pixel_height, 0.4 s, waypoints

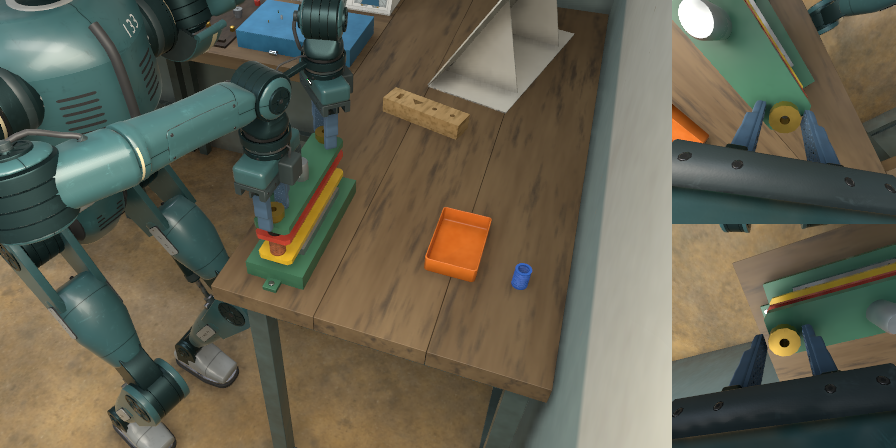R -102 625 658, -1 100 1, 40 -1 92, 42. L -28 625 851, -1 100 0, -37 -1 93, 42. Base. Camera 765, -1 70 71, 100 2 0

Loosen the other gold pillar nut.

R272211140499599501500 L324132140499600500500 B500500500
